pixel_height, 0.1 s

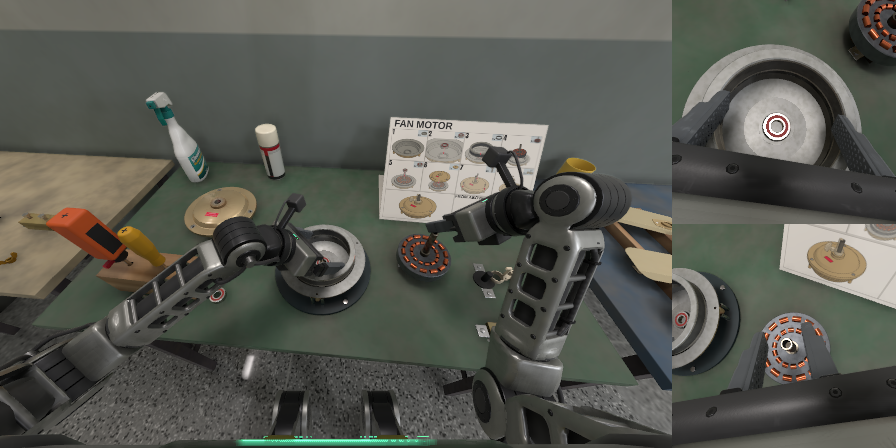R 212 336 299, -29 79 54, 88 0 47, 36. L -31 418 290, 53 72 44, 65 -1 -76, 107. Base. Head 0 49. Camera 496, 0 75 66, 100 0 0

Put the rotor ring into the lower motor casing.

R440222160 L321250076500500500503 B500500500 E500499
